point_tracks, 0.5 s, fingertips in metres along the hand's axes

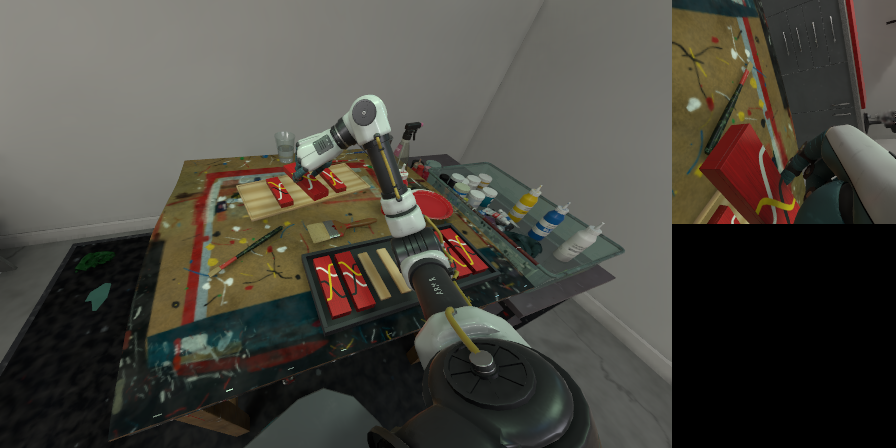R -82 -128 603, -41 28 87, -79 37 -49, 25, tips 15 19 124, 15 73 125, 6 45 62, -10 42 56, -22 42 51. Base. Head -39 37. Camera 510, 10 -72 -69
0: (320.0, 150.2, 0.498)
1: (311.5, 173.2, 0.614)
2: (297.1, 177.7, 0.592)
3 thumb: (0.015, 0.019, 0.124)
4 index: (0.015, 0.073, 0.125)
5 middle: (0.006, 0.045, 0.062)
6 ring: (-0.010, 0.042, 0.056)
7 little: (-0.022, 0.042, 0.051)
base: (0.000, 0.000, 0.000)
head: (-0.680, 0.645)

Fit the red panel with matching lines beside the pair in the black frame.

0: (323.9, 151.5, 0.495)
1: (312.0, 175.5, 0.607)
2: (302.5, 178.5, 0.591)
3 thumb: (0.016, 0.037, 0.120)
4 index: (0.017, 0.055, 0.121)
7 little: (-0.021, 0.041, 0.051)
base: (0.000, 0.000, -0.001)
